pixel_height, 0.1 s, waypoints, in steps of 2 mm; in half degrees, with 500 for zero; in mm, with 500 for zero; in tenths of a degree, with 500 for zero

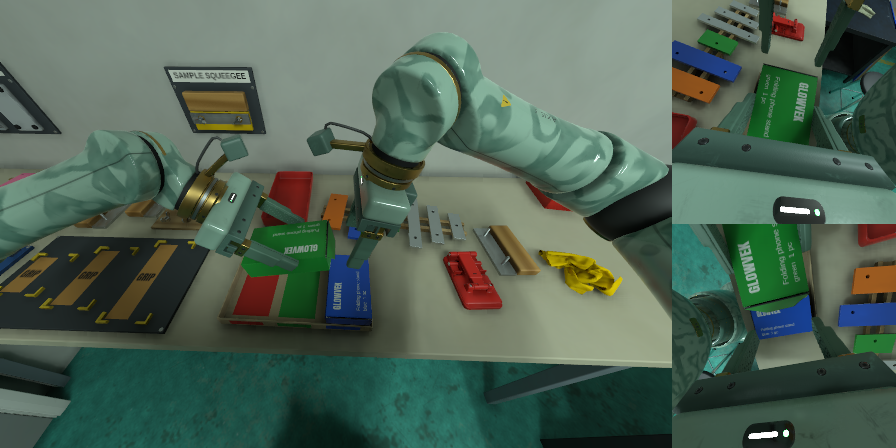R 29 265 232, -25 97 0, 2 0 100, 74. L -69 270 233, 77 63 0, 0 1 -100, 76. Base. Camera 1238, 0 71 71, 100 0 0

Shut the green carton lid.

R354238487500500500500 L292240484500500499491 B493444597
